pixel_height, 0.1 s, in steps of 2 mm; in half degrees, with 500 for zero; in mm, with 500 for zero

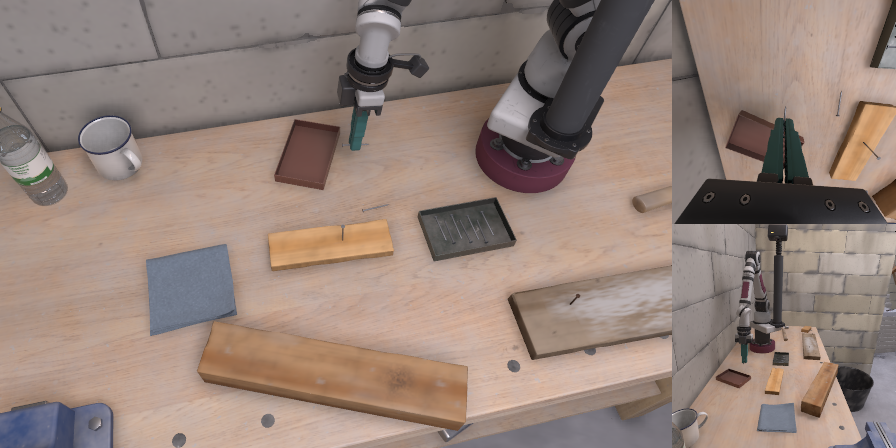R 39 684 620, -10 100 -2, 17 0 -98, 2. Camera 1629, 1 84 55, 100 -1 0

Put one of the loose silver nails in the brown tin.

R323133472499512510498
